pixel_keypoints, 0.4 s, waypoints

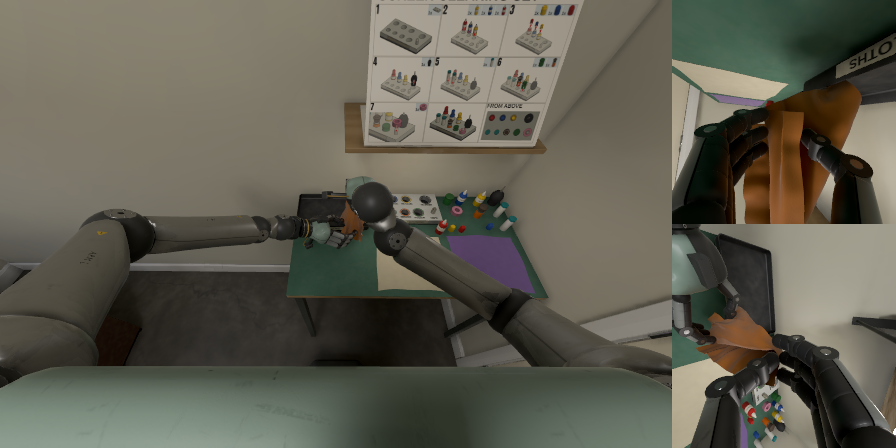R 58 -90 674, -5 -21 98, -4 -98 -22, 0, tips 0 -15 143, 23 -3 145, 0 2 146, -23 -4 145. L 39 20 822, 85 4 53, -30 -77 56, 36, tips 0 28 145, 23 -26 147, 0 -26 147, -23 -26 147. Base. Head 0 54. Camera 786, 0 -58 -81

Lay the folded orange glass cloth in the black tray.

R526458500t500502499i500501500m500498499r500501500 L479506500509500495512514505t500492500i500508500m500508500r500508500 B500500500
